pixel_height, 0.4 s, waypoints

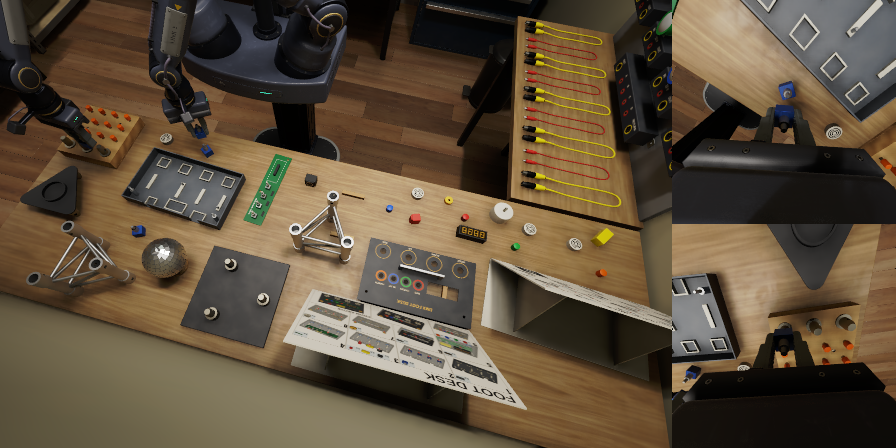R -676 744 569, 0 100 0, -95 0 31, 25. L -383 774 633, 0 100 0, -95 0 -32, 25. Base. Camera 858, 3 92 40, 100 -3 0

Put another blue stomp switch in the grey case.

R140146088500500500475 L226160082500554500475
